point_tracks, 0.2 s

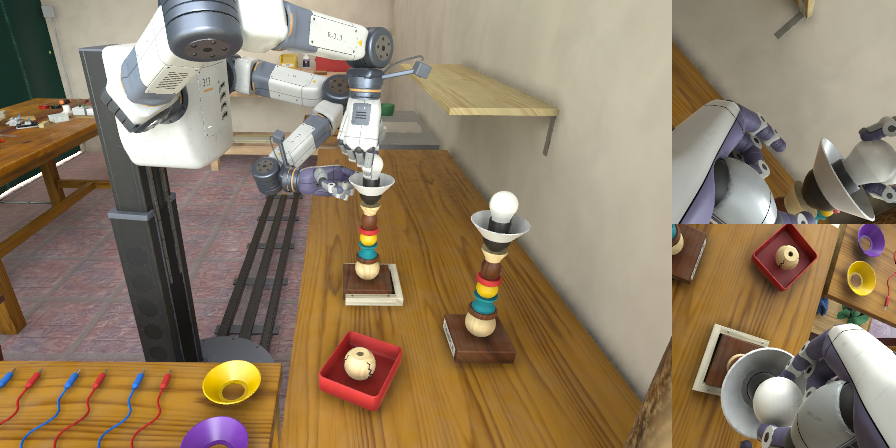R 72 -122 885, 14 56 81, -26 81 -52, 24, tips 15 20 124, 15 73 125, 6 45 63, -10 43 56, -22 41 51. L 35 -86 966, 60 36 -71, -80 26 -54, 40, tips 15 -9 124, 15 -85 125, 7 -43 74, -10 -40 66, -21 -39 59. Base. Camera 588, 1 -89 -45
0: (365.6, 118.9, 0.787)
1: (372.7, 155.5, 0.896)
2: (368.0, 171.7, 0.873)
3: (0.015, 0.020, 0.124)
4: (0.015, 0.073, 0.125)
5: (0.006, 0.045, 0.063)
6: (-0.010, 0.043, 0.056)
7: (-0.022, 0.041, 0.051)
10: (320.1, 169.8, 1.052)
11: (340.2, 187.5, 0.950)
12: (361.3, 181.9, 0.982)
13: (0.015, -0.009, 0.124)
14: (0.015, -0.085, 0.125)
15: (0.007, -0.043, 0.074)
16: (-0.010, -0.040, 0.066)
17: (-0.021, -0.039, 0.059)
base: (0.000, 0.000, 0.000)

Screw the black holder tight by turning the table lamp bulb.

0: (368.7, 119.2, 0.786)
1: (372.0, 155.2, 0.897)
2: (369.0, 171.9, 0.873)
3: (0.015, 0.018, 0.124)
4: (0.015, 0.075, 0.125)
5: (0.006, 0.045, 0.064)
6: (-0.010, 0.042, 0.057)
7: (-0.021, 0.041, 0.052)
10: (320.1, 169.8, 1.052)
11: (340.3, 187.5, 0.950)
12: (361.2, 181.9, 0.982)
